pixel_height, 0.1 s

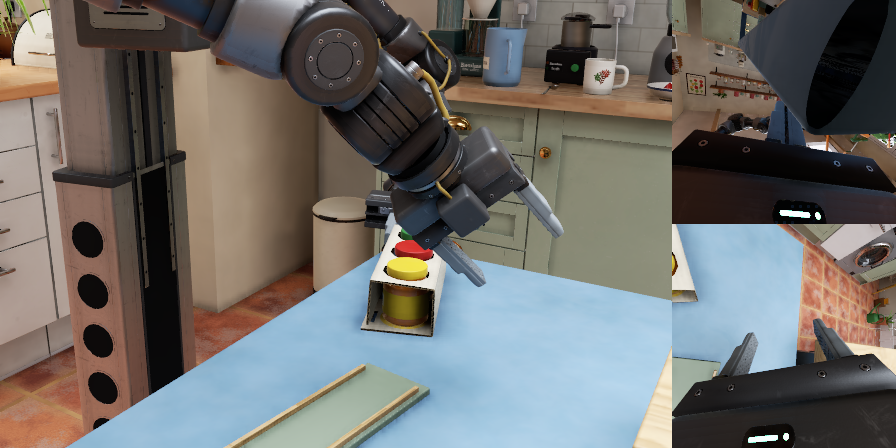R 173 245 669, 66 70 27, 75 -64 -16, 78. L 86 347 991, -21 9 -97, 98 4 -21, 2. Base. Camera 396, 0 31 95, 100 -1 0

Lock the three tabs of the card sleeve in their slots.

R511248151 L393238046499500495498 B500500500
